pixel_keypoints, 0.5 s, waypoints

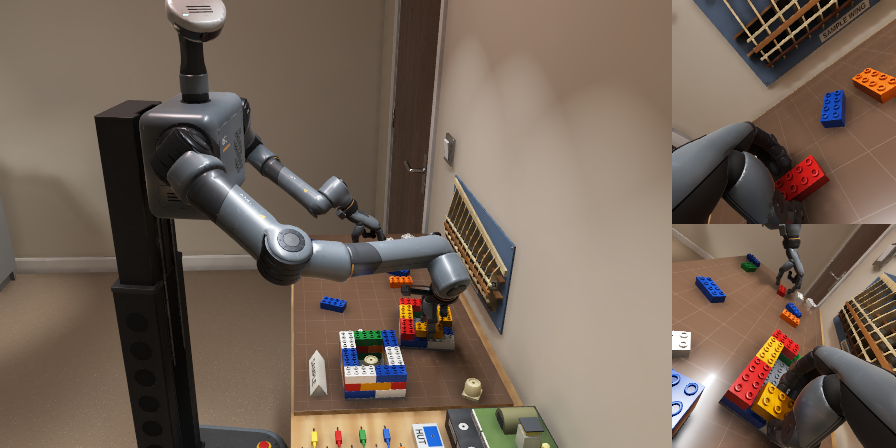R 221 245 1348, -3 92 39, 7 -39 92, 28, tips 16 24 123, 26 69 125, 6 69 125, -13 42 58. L 99 79 1787, -1 92 39, -98 6 -17, 42, tips 17 -17 123, 26 -76 125, 6 -76 125, -13 -40 67. Base. Camera 825, 2 -92 -40

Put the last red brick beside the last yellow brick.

R594589502590661507589650497t501506499i500498500m500497500r500498501 L531487502525541504535540501t500491500i499510500m500509500r500500499 B500500500
